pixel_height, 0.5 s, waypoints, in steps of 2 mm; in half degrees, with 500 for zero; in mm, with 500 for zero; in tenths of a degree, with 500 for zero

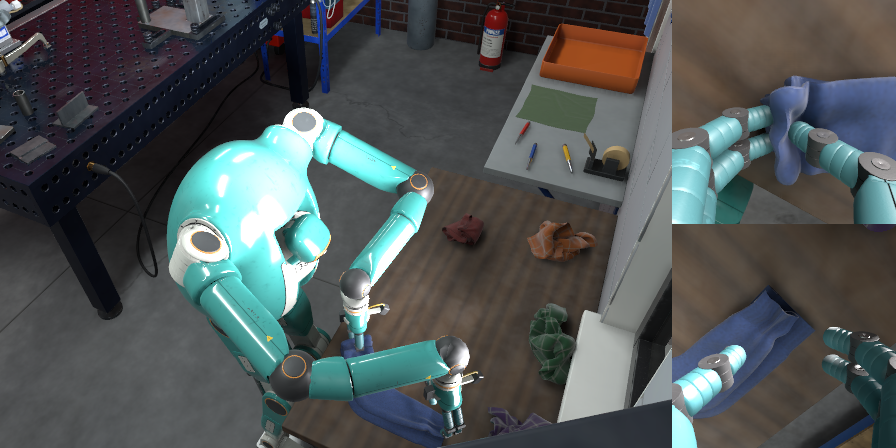R 179 1198 616, 1 100 0, 34 0 -94, 58, tips 0 -38 146, 12 37 147, -12 37 147. L 0 1281 866, 0 100 0, 14 0 -99, 8, tips 0 12 143, 12 -14 146, -12 -13 145. Base. Camera 2078, -3 70 71, 100 4 0

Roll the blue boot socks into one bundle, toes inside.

R440413439500501500499t500500500i500500500m500500500 L356341398500500500492t500485494i500514495m500512495 B500501500
